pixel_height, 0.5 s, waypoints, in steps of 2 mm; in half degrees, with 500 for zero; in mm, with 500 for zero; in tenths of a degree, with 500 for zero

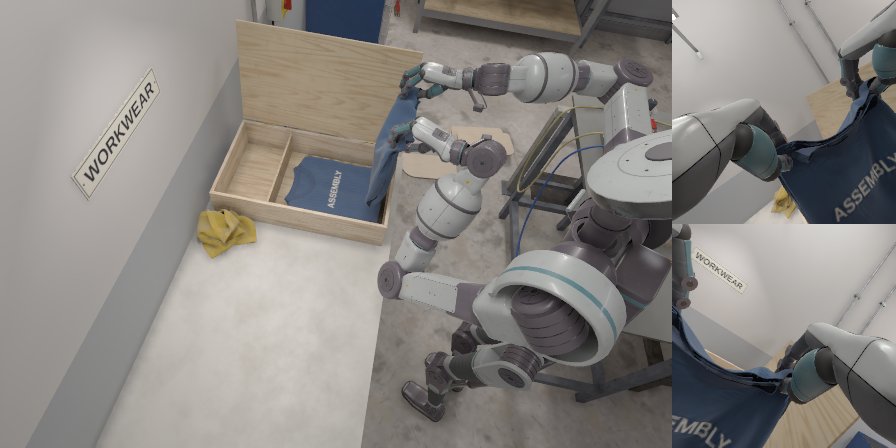R 277 846 1037, -58 79 19, -77 -61 20, 0, tips 19 51 151, 34 66 154, 6 70 154. L 235 848 825, -53 79 33, 68 62 -39, 3, tips 22 -47 152, 28 -71 154, 6 -71 154. Base. Camera 2146, 5 84 54, 100 -6 0

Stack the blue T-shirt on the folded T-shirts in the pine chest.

R396121591496500484500t506528487i495481491m500490495 L388170590492498485497t503468486i501520492m501510495 B500500500
